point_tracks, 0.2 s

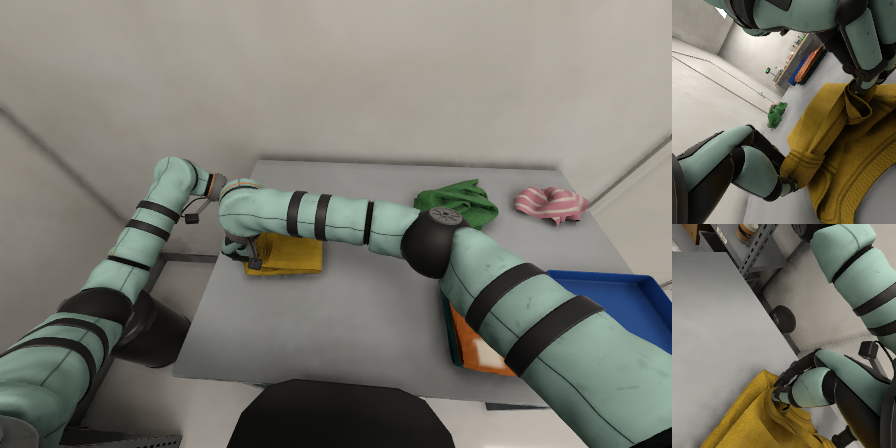R -185 74 565, 29 45 85, -96 10 27, 0, tips 15 40 104, 18 51 104, 3 42 106. L -180 -29 646, 33 44 84, -94 18 27, 1, tips 8 -28 104, 14 -41 105, 3 -41 106. Base. Camera 547, -1 -61 -79
0: (216.1, 234.1, 0.464)
1: (256.7, 255.7, 0.563)
2: (249.0, 256.3, 0.568)
3: (0.015, 0.040, 0.104)
4: (0.018, 0.051, 0.104)
5: (0.003, 0.042, 0.106)
10: (233.8, 185.3, 0.546)
11: (261.4, 212.5, 0.649)
12: (268.4, 210.9, 0.643)
13: (0.008, -0.028, 0.104)
14: (0.014, -0.041, 0.105)
15: (0.003, -0.041, 0.106)
base: (0.000, 0.000, 0.000)

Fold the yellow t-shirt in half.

0: (214.5, 238.5, 0.476)
1: (254.4, 258.8, 0.575)
2: (246.8, 259.4, 0.580)
3: (0.014, 0.053, 0.099)
4: (0.017, 0.047, 0.102)
5: (0.004, 0.035, 0.102)
10: (231.3, 190.3, 0.558)
11: (259.6, 216.0, 0.661)
12: (266.1, 214.5, 0.655)
13: (0.014, -0.044, 0.099)
14: (0.016, -0.030, 0.100)
15: (0.004, -0.036, 0.103)
